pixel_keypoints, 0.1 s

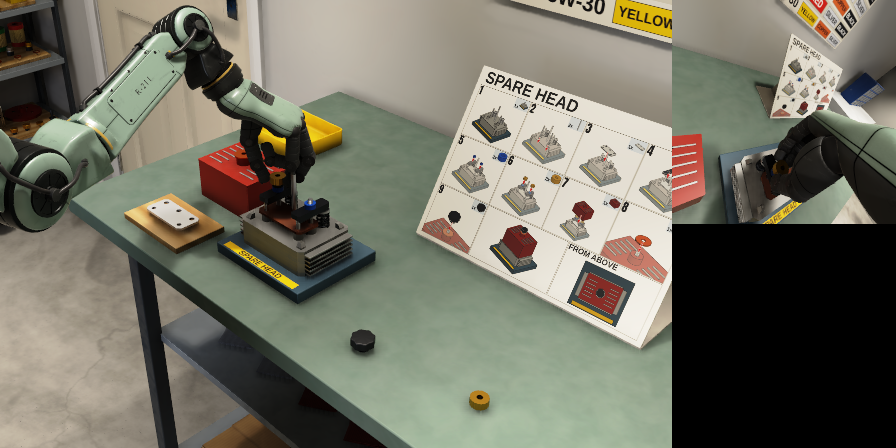R -93 -81 1342, 1 85 53, 100 3 -7, 20, tips 19 36 149, 31 75 150, 8 76 150, -13 49 80. Base. Camera 785, 0 -85 -53

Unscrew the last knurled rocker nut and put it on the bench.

R437318500433424497447422502t502520493i499492497m499492496r500500496
